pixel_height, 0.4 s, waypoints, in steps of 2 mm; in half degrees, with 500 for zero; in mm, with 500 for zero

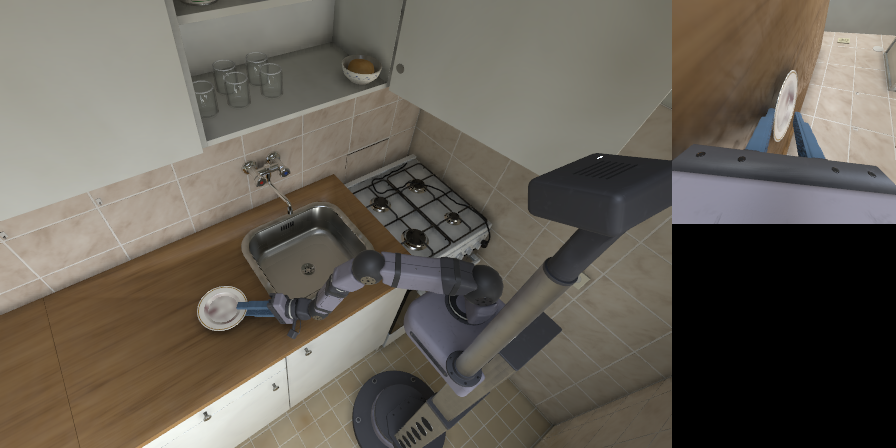R -231 1192 591, -94 32 12, -31 -95 4, 35. Camera 2131, 6 77 64, 100 -7 0

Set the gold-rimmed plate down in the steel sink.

R243308469500500500465
